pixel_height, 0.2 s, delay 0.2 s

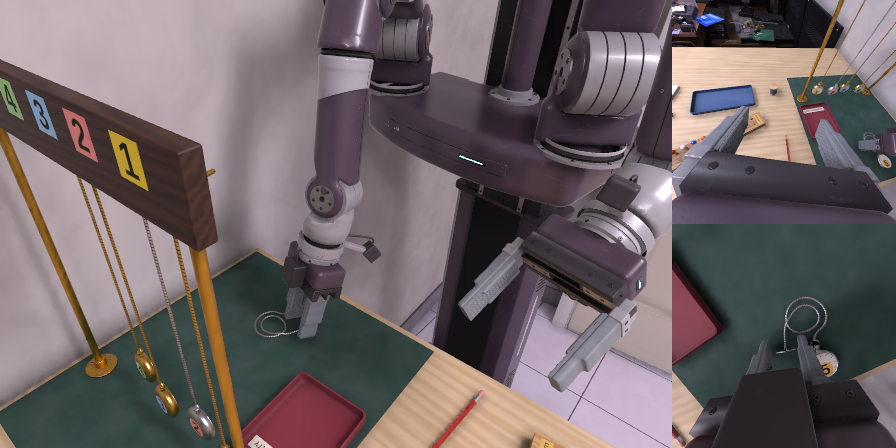R -54 527 514, -24 96 -14, -51 0 86, 38. L 169 323 295, -71 53 -46, -53 3 85, 94. Camera 551, 0 55 83, 100 0 0

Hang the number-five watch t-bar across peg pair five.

R300324014500498500500 L513336227
